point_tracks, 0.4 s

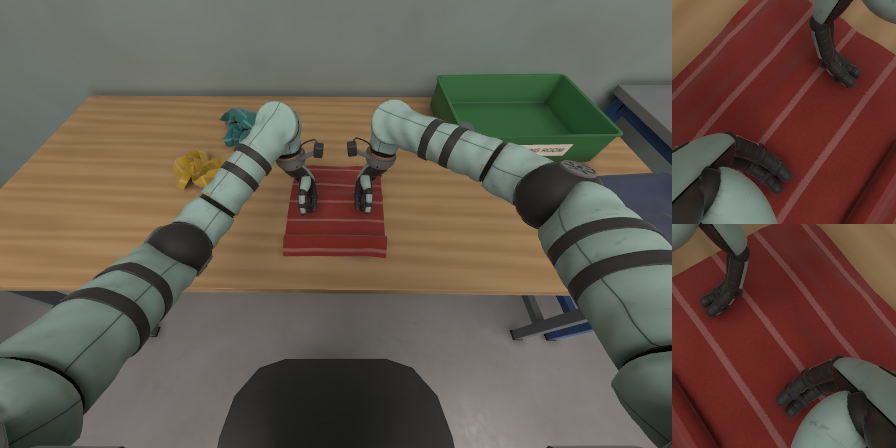R 66 -38 612, -5 98 17, -20 -18 96, 49, tips 13 9 105, 18 70 105, 4 70 105. L -68 -35 611, 4 98 17, -22 17 -96, 48, tips 13 -9 104, 18 -70 105, 4 -70 105. Base. Head 0 48. Camera 534, 0 -55 -84
0: (366.0, 155.9, 0.591)
1: (367.0, 208.9, 0.579)
2: (358.3, 205.6, 0.645)
3: (0.013, 0.009, 0.105)
4: (0.018, 0.070, 0.105)
5: (0.004, 0.070, 0.105)
10: (303.8, 157.1, 0.591)
11: (301.9, 210.1, 0.578)
12: (311.3, 206.8, 0.644)
13: (0.013, -0.009, 0.104)
14: (0.018, -0.070, 0.105)
15: (0.004, -0.070, 0.105)
base: (0.000, 0.000, 0.000)
head: (-0.001, 0.839)

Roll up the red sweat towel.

0: (368.4, 152.5, 0.552)
1: (365.5, 209.8, 0.569)
2: (359.0, 199.5, 0.632)
3: (0.013, 0.008, 0.105)
10: (302.1, 151.0, 0.554)
11: (302.0, 208.1, 0.572)
12: (310.6, 198.1, 0.635)
13: (0.013, -0.008, 0.104)
14: (0.018, -0.071, 0.105)
head: (-0.002, 0.839)
